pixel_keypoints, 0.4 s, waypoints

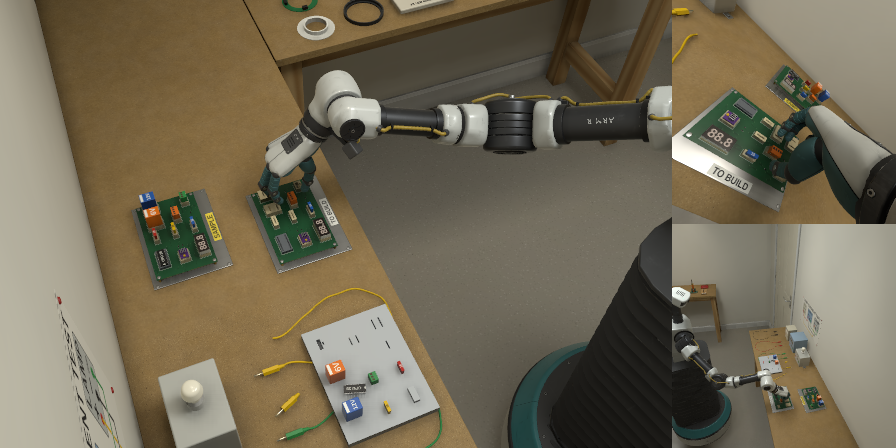R -87 -63 1408, -1 59 81, -91 32 -25, 40, tips 15 19 124, 24 74 126, 6 74 125, -10 42 60, -22 40 55. Base. Camera 1140, -1 -60 -80

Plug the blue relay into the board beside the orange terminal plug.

R463418439475468447449483447t500500500i500500500m500501500r500500504l501500503 B500500500
